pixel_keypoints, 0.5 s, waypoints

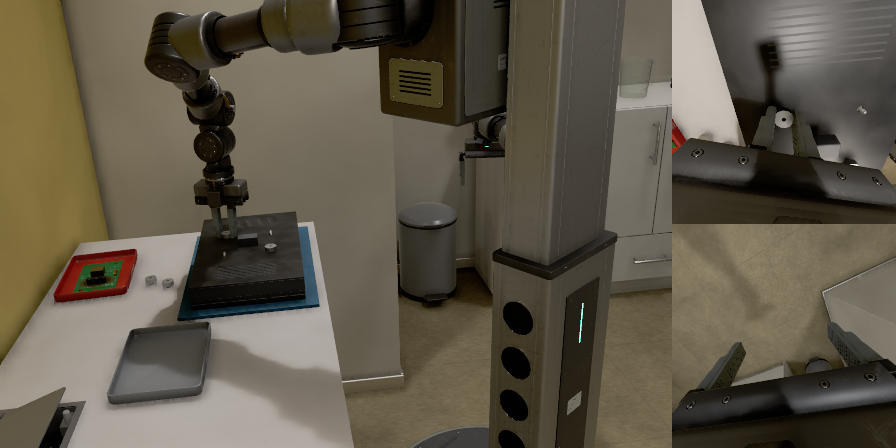R 423 -124 1906, 6 93 37, -99 1 13, 110. L -250 18 1526, 6 93 37, 98 2 -22, 22. Base. Camera 645, -6 -93 -37

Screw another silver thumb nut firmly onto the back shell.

R647373500 L384436500402511499379510501 B500500500
